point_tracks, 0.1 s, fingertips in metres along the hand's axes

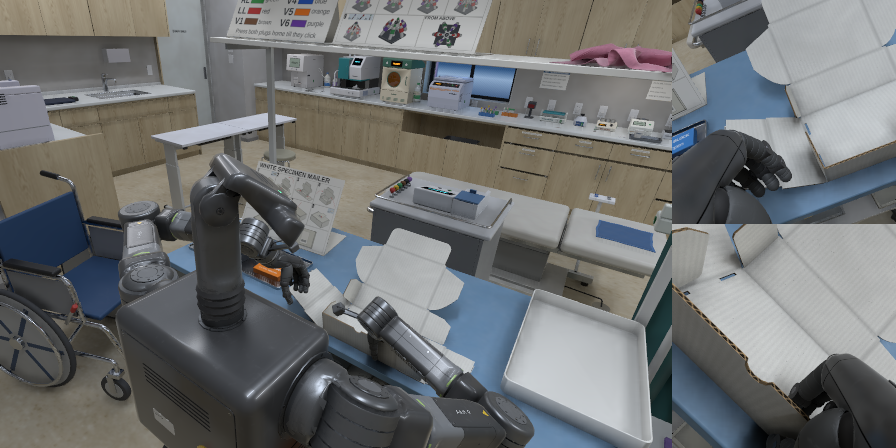R 107 344 1040, -7 91 41, 40 -35 85, 0, tips 15 37 123, 20 50 124, 5 48 123, -11 45 120, -28 49 110. L -104 185 1035, 16 95 25, -48 30 -83, 50, tips 15 -14 124, 21 -79 126, 4 -79 125, -12 -80 122, -27 -82 109. Base. Camera 788, 4 -89 -45
0: (380.4, 315.6, 0.990)
1: (374.0, 354.4, 1.031)
2: (376.3, 349.7, 1.048)
3 thumb: (0.015, 0.037, 0.123)
4 index: (0.020, 0.050, 0.124)
5 middle: (0.005, 0.048, 0.123)
6 ring: (-0.011, 0.045, 0.120)
7 little: (-0.028, 0.049, 0.110)
10: (287.3, 250.3, 1.005)
11: (288.3, 298.7, 1.007)
12: (303.0, 287.0, 1.064)
13 thumb: (0.015, -0.014, 0.124)
14 index: (0.021, -0.079, 0.126)
15 middle: (0.004, -0.079, 0.125)
16 ring: (-0.012, -0.080, 0.122)
17 little: (-0.027, -0.082, 0.109)
base: (0.000, 0.000, 0.000)

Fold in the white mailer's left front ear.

0: (380.5, 315.6, 0.991)
1: (374.1, 354.5, 1.032)
2: (376.5, 349.7, 1.049)
3 thumb: (0.018, 0.068, 0.107)
4 index: (0.019, 0.030, 0.114)
5 middle: (0.005, 0.042, 0.120)
6 ring: (-0.012, 0.045, 0.119)
10: (287.5, 250.2, 1.006)
11: (288.6, 298.5, 1.008)
12: (303.2, 286.9, 1.065)
14 index: (0.021, -0.079, 0.125)
